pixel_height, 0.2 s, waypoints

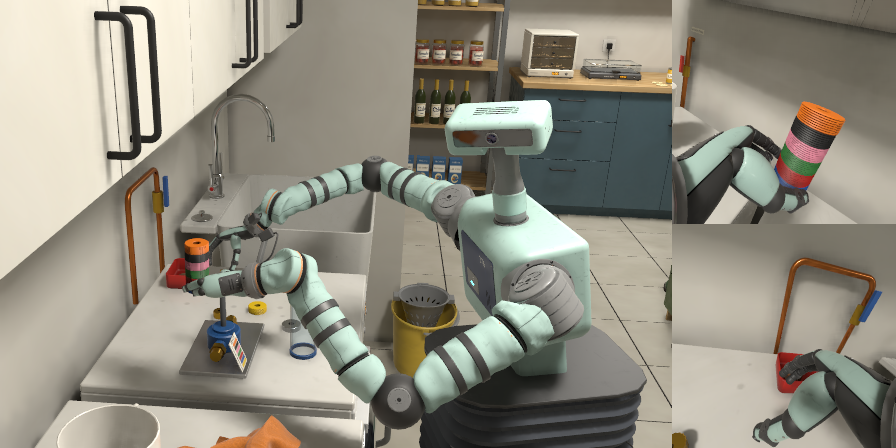R -269 748 1662, -28 85 -46, -86 -1 51, 61, tips 13 3 105, 20 76 105, 5 76 105. L -245 605 1246, -59 40 70, 76 0 65, 25, tips 12 -13 104, 13 -63 105, 5 -38 52. Base. Camera 832, 1 36 93, 100 -2 0

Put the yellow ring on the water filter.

R236272074500483499501t500500500i500499500m500500500 L197284227500500500485t502481497i502518496m500500500 B500500500
